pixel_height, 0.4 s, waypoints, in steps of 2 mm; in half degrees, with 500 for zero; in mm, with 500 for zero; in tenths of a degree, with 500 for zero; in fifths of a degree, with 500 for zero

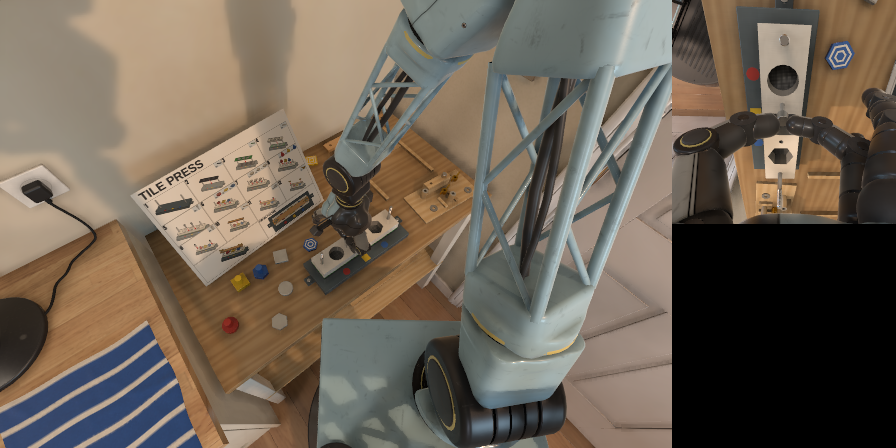R 27 746 410, -1 100 1, -59 -1 81, 6, tips 0 -17 158, 30 95 176, 0 12 160, -30 95 176. Base. Head 1 59. Camera 1646, 0 85 52, 100 0 0

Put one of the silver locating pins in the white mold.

R345239445500500500494t500506497i500500500m500492496r500500500
